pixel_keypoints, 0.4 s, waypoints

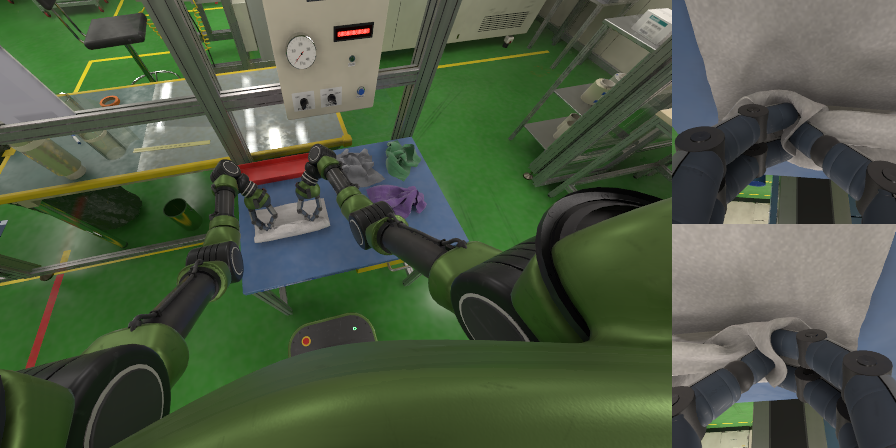R -90 -29 907, 12 84 54, 97 -21 11, 0, tips 0 -13 143, 12 -2 143, -12 -4 143. L -268 9 887, 12 83 54, 97 -21 11, 0, tips 0 11 144, 12 -1 146, -12 1 144. Base. Camera 1634, 0 -47 -89

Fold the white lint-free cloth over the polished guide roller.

R472446511472489509483486512t500486503i500523503m500530504 L420460511435500511423504508t500516501i500475501m500480502 B500500500
